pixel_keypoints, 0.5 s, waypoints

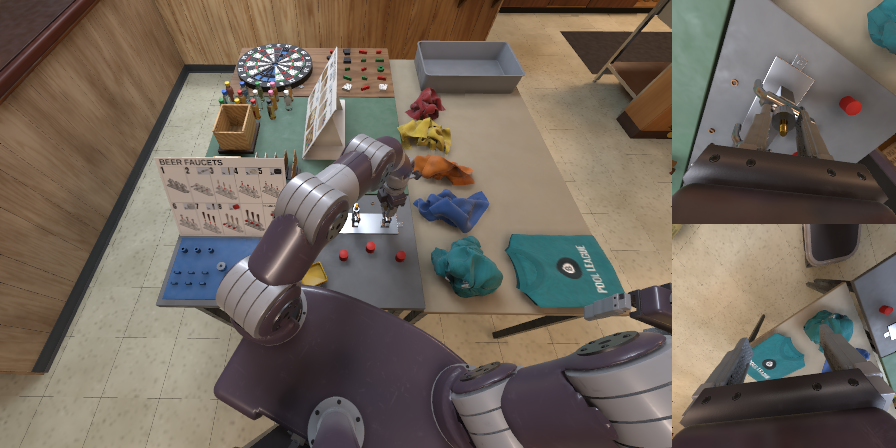R 553 194 531, 0 50 87, -91 -37 21, 94. L 181 -53 959, 1 49 87, 32 82 -46, 37. Base. Head 25 60. Camera 918, 0 -50 -87

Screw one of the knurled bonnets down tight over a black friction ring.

R849627500 L556445500555482505546469495 B500500500
